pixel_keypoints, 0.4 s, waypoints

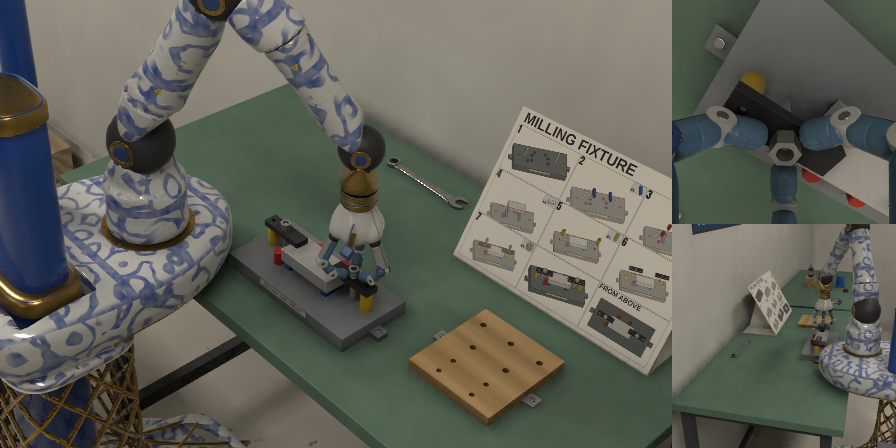R 30 85 1749, -4 80 59, -75 -41 51, 24, tips 0 -20 132, 17 10 132, -18 10 132. Base. Camera 1196, 4 -80 -60

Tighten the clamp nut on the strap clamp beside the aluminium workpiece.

R520488500524581502509567499t500505500i496498500m504498500
